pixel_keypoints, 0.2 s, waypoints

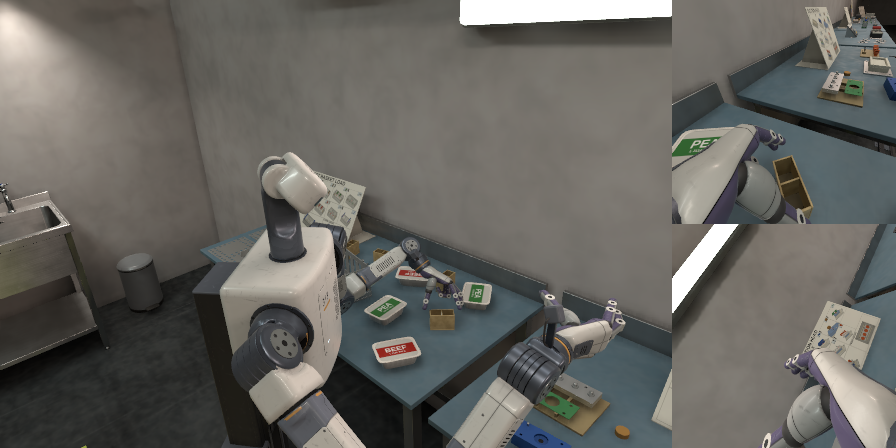R 447 142 886, 23 -47 85, 97 14 -19, 96, tips 15 -12 123, 21 106 124, 4 106 125, -13 107 122, -28 104 102. L 353 273 1599, 1 99 -15, -99 3 15, 96, tips 15 10 124, 24 -104 125, 7 -104 125, -10 -40 66, -21 -39 60. Base. Camera 1013, -9 -91 -41

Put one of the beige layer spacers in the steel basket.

R753679500706605500773621500 L603577505587630505622629505t500500500i500500500m500500500r500500500l500500500 B500500500
